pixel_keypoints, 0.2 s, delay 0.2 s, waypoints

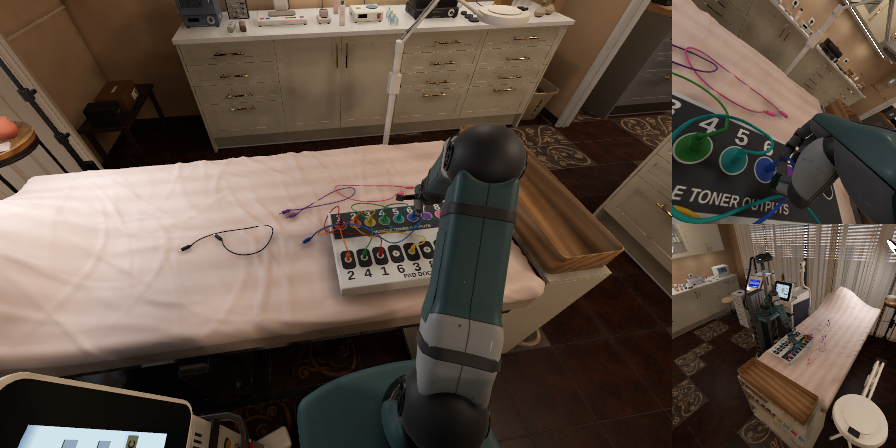R 269 -44 988, 0 66 75, 22 -74 64, 0, tips 17 36 107, 19 53 108, 7 44 74. Base. Head -12 49. Camera 798, 0 -66 -75

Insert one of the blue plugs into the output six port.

R584444512577488507578479514t501505497i501496497m500500497 B500500500 E500497
